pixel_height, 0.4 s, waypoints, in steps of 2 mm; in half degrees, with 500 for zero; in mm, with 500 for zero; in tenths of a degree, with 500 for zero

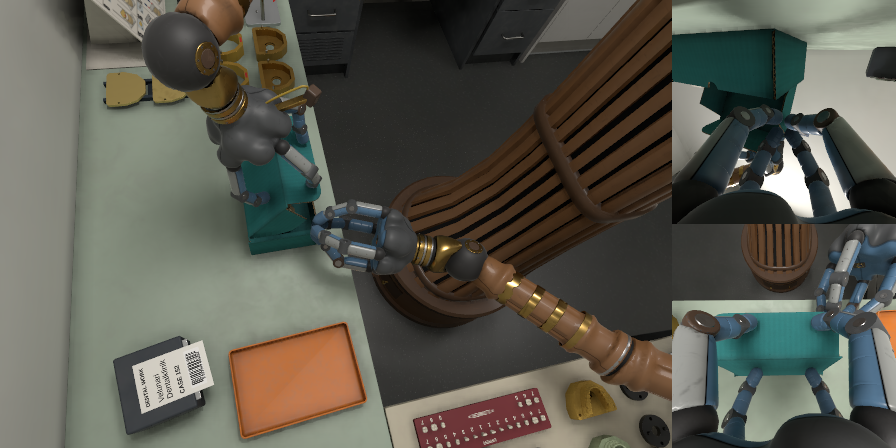R -23 600 370, 39 92 8, -49 28 -82, 108, tips 0 -63 179, 63 0 179, 0 64 179, -64 0 179. L 52 664 279, -98 0 18, -12 72 -68, 10, tips 0 15 177, 20 4 179, 0 -14 178, -15 0 177. Base. Camera 1624, 11 91 40, 99 -12 0

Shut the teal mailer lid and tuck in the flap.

R281165512500500500499i500500500m499500500r500500500 L336263493497518482507t500503502i498496500m500496501r497500501 B500500500
